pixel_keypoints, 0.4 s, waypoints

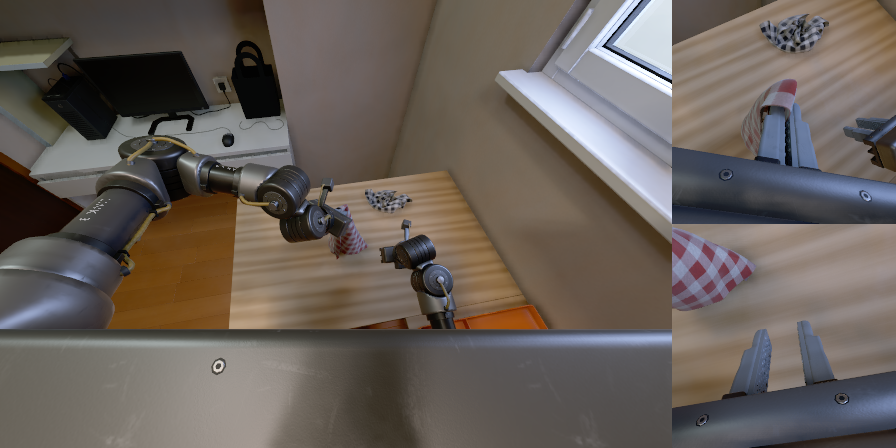R 186 106 775, -8 17 98, 99 -9 10, 26. L 16 -29 647, 39 -14 91, 82 49 -28, 2. Base. Head 0 58. Camera 844, 0 -53 -85

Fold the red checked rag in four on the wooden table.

R548562482529554485542550488 L486491500509487498500480502 B500500500
